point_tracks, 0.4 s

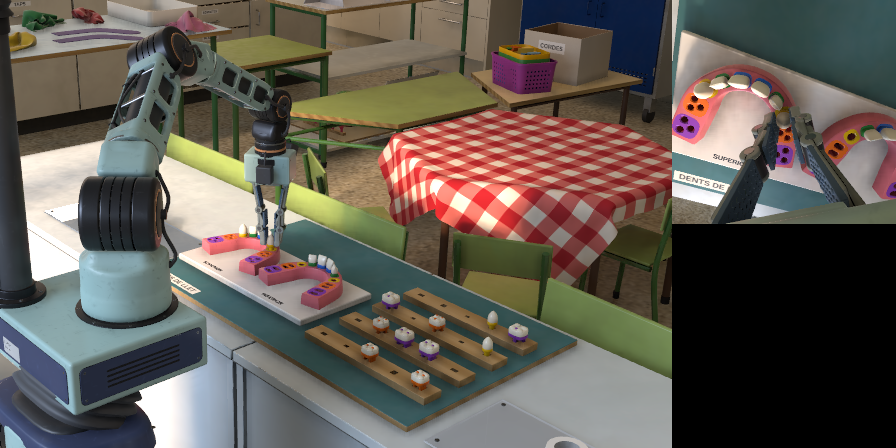R -135 23 2094, -1 93 37, 97 10 -20, 16. Base. Camera 882, 2 -93 -37
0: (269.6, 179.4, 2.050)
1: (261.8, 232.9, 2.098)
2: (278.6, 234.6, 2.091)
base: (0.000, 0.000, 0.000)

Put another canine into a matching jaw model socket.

0: (269.6, 183.6, 2.053)
1: (263.1, 237.0, 2.101)
2: (277.2, 238.4, 2.095)
